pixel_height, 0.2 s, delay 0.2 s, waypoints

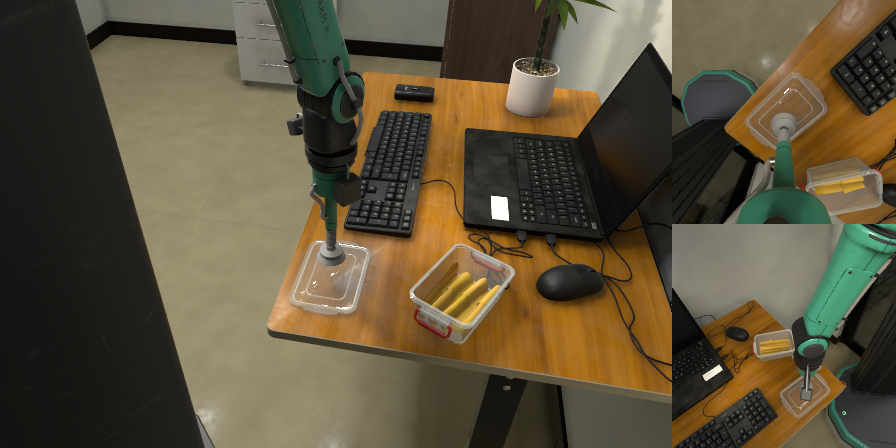R -8 588 631, -1 100 0, 79 1 61, 40. Camera 636, 0 64 77, 100 0 0

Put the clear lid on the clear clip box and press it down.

R330257044501500500500
